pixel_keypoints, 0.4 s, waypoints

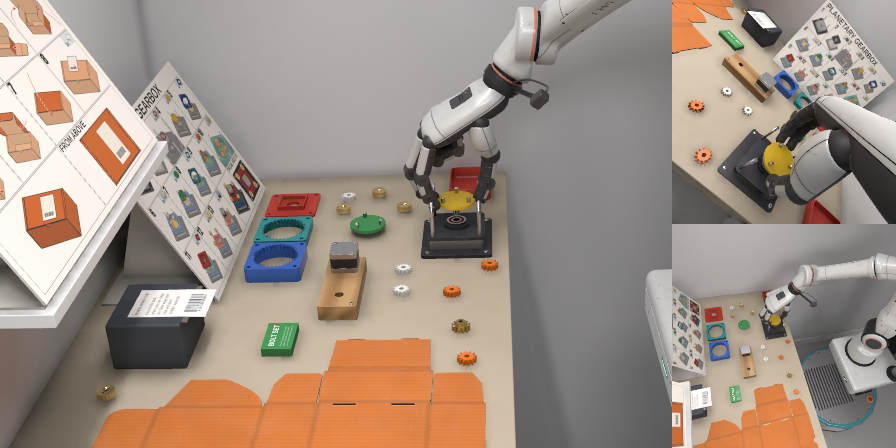R 198 -49 1846, 8 85 51, -100 9 2, 54, tips 21 28 177, 34 104 178, 9 104 178, -14 61 79, -31 59 72. Base. Camera 1677, -9 -89 -44

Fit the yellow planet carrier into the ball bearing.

R616362500637457501601461501t500511499i499494500m500495499r500500500l501500501 B500500500
